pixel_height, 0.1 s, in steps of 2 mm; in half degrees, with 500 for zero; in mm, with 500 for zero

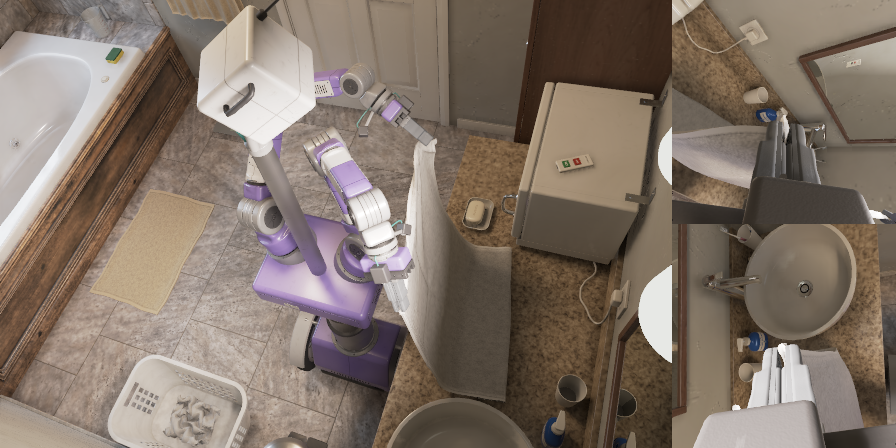R -64 1105 453, 19 79 -59, -91 36 19, 4. L 24 1107 883, 69 46 -56, -4 -75 -66, 5. Camera 2567, -16 85 51, 98 18 0

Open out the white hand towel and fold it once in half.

R382311703518510510496 L417151702505504523495
